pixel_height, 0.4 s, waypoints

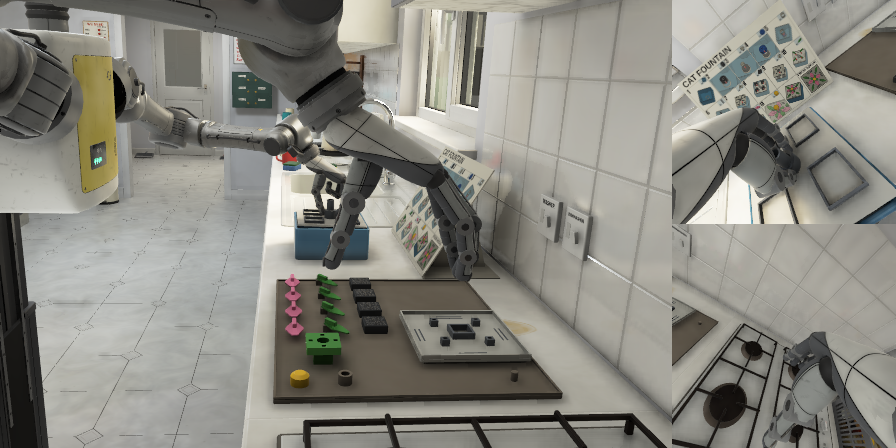R 64 177 553, 0 100 0, 100 0 -9, 104, tips 9 -10 133, 25 112 135, 6 113 135, -11 113 131. L -3 370 1550, -1 100 -3, -100 -2 -3, 22, tips 16 -32 133, 26 -70 135, 7 -69 135, -11 -47 60. Base. Camera 479, 1 25 97, 100 -3 0

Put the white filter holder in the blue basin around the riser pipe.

R394257303500500500500m500500500 L329212104502500498485t501473490i498517494m500512495r500501500 B500500500
